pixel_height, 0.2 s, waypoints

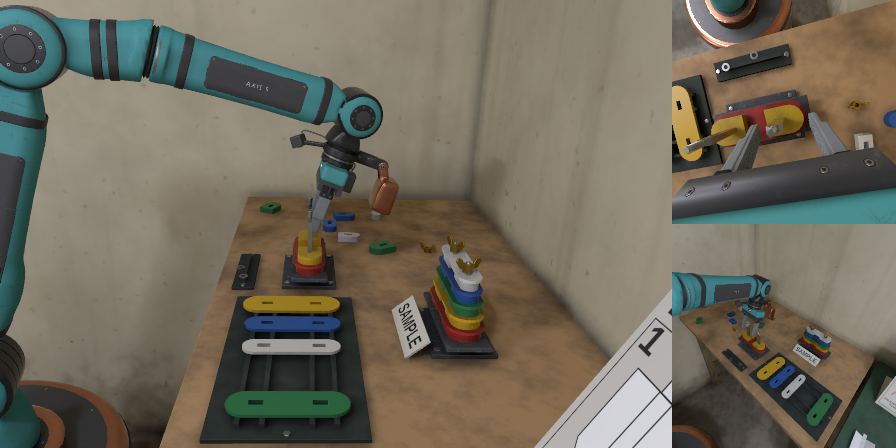R -32 370 1086, -33 94 -2, -4 0 100, 67. Camera 465, 1 33 94, 100 -3 0

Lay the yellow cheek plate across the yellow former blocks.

R312190158500500494500
